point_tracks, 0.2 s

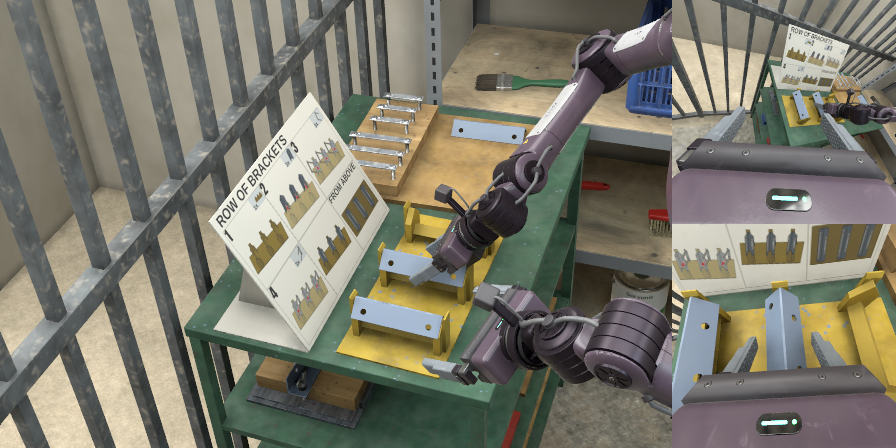R 164 72 1772, -55 44 71, 41 -60 69, 78. L 158 136 1251, -49 1 87, 59 -73 34, 110. Base. Camera 1238, -9 -78 -62
0: (467.3, 234.3, 1.687)
1: (415.4, 279.7, 1.738)
2: (433.6, 246.0, 1.805)
10: (518.7, 336.9, 1.146)
11: (484.9, 290.6, 1.273)
12: (429.9, 368.2, 1.229)
base: (0.000, 0.000, 0.000)

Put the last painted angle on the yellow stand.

0: (467.3, 229.7, 1.682)
1: (415.2, 275.4, 1.733)
2: (433.5, 241.8, 1.800)
10: (518.7, 336.8, 1.146)
11: (484.9, 290.5, 1.273)
12: (429.9, 368.1, 1.229)
